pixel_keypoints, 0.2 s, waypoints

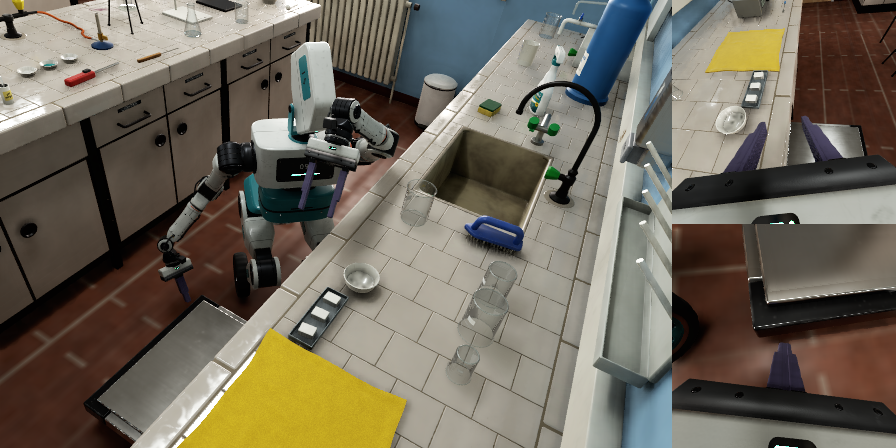R -632 318 2042, 24 92 31, -72 39 -57, 0. L -48 -37 1184, -28 96 -8, -95 -27 14, 64. Camera 1766, 12 -76 -64

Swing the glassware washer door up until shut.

R348583513359617512354621512 L493408500
